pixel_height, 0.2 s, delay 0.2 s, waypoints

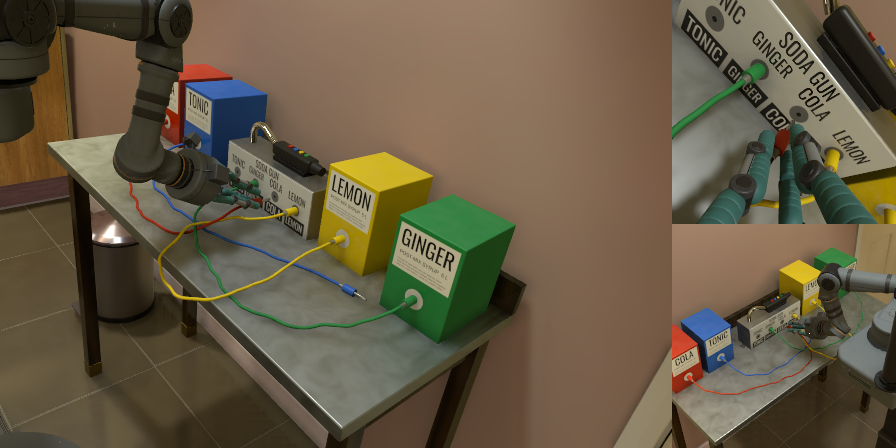R -105 539 1068, 61 49 63, 34 -87 35, 19. Camera 605, 7 47 88, 99 -15 0

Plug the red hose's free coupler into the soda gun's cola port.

R252196068500501500491
